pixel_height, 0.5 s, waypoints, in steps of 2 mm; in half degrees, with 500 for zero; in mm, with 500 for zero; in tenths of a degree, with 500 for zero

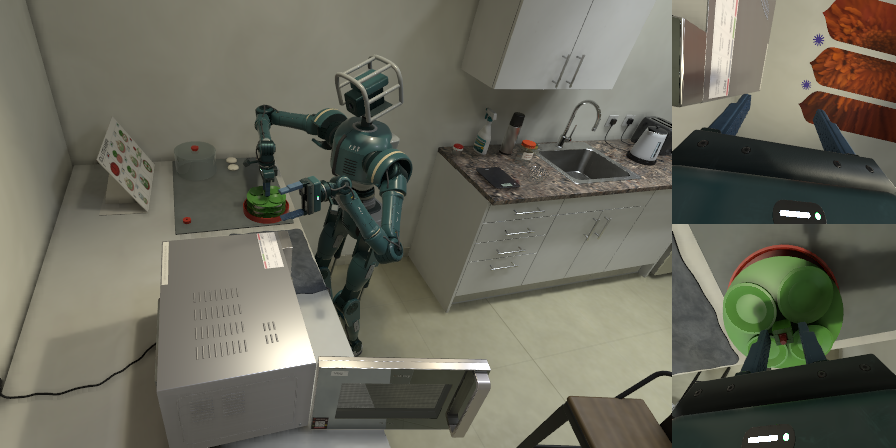R -194 1041 1632, 1 100 0, -32 0 95, 40. L -76 748 1101, -83 9 -55, -9 -100 -3, 88. Base. Camera 2056, 7 59 81, 99 -11 0

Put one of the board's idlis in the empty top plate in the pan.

R259172532502527503528 L283204654 B500500500
